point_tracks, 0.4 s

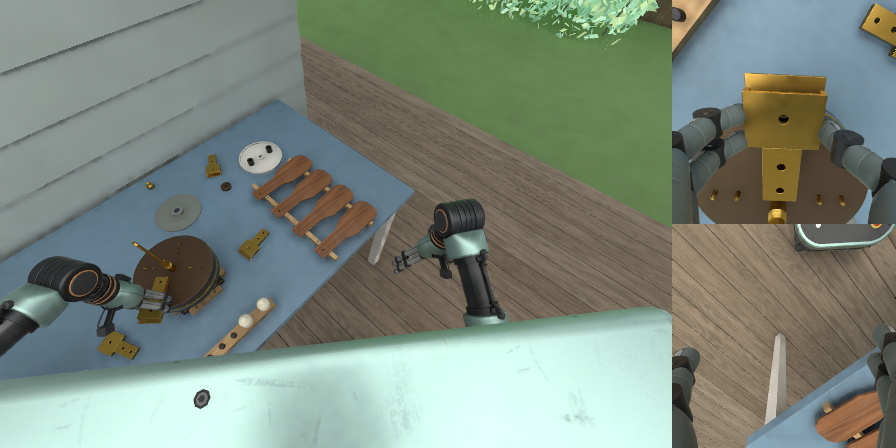R 237 106 714, 0 50 86, -99 9 -5, 126, tips 0 -75 146, 12 74 147, -12 74 147. L -470 208 669, 1 48 88, -100 2 0, 52, tips 0 34 145, 12 -35 146, -12 -35 146. Base. Camera 850, 0 -50 -87
0: (437.3, 242.9, 0.610)
1: (448.7, 259.6, 0.718)
2: (395.9, 264.9, 0.710)
3: (0.000, -0.075, 0.146)
4: (0.012, 0.074, 0.147)
5: (-0.012, 0.074, 0.147)
10: (114.7, 293.4, 0.563)
11: (135.8, 305.2, 0.669)
12: (164.1, 304.6, 0.669)
13: (0.000, 0.034, 0.145)
14: (0.012, -0.035, 0.146)
15: (-0.012, -0.035, 0.146)
base: (0.000, 0.000, 0.000)

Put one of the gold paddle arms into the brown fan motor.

0: (437.5, 242.8, 0.610)
1: (448.7, 259.6, 0.718)
2: (396.0, 264.9, 0.710)
10: (115.3, 294.0, 0.564)
11: (139.2, 305.6, 0.669)
12: (161.6, 305.2, 0.669)
13: (0.000, 0.007, 0.137)
14: (0.012, -0.012, 0.141)
15: (-0.012, -0.013, 0.141)
